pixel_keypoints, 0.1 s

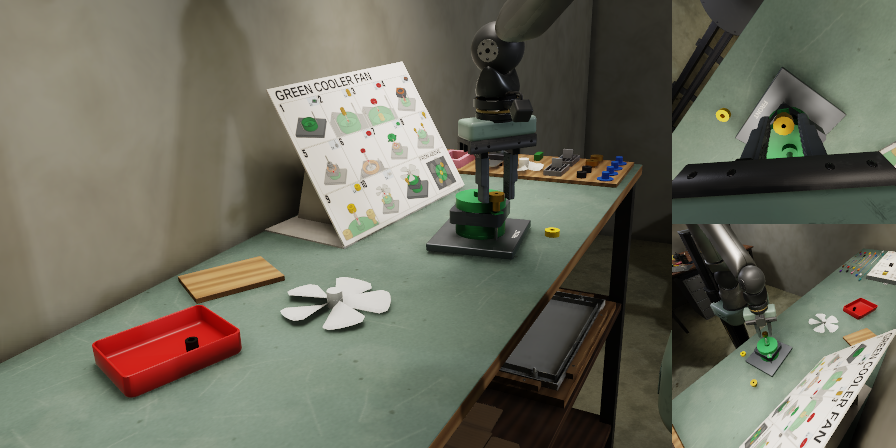R 254 -49 1039, 7 94 32, -96 15 -22, 33. Base. Camera 404, -7 -94 -33

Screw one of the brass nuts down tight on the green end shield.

R659340501669447508647458492 B500500500
